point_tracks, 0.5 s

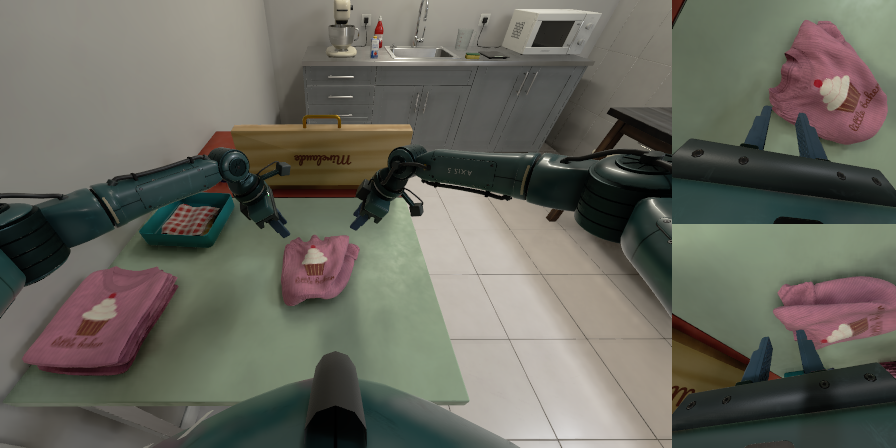R 54 -12 658, -41 52 75, -24 73 -64, 33. L -133 7 654, 36 58 73, 31 66 -68, 34. Base. Head 0 43. Camera 1350, 0 -73 -68
0: (382.1, 189.0, 0.569)
1: (358.1, 210.9, 0.675)
2: (354.1, 226.1, 0.641)
10: (254.1, 194.2, 0.567)
11: (283.9, 233.2, 0.636)
12: (280.2, 218.9, 0.672)
base: (0.000, 0.000, 0.000)
head: (-0.001, 0.752)

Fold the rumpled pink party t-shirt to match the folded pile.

0: (376.3, 188.3, 0.573)
1: (354.8, 210.8, 0.681)
2: (350.7, 225.9, 0.647)
10: (256.4, 193.0, 0.575)
11: (286.0, 231.5, 0.643)
12: (282.1, 217.7, 0.680)
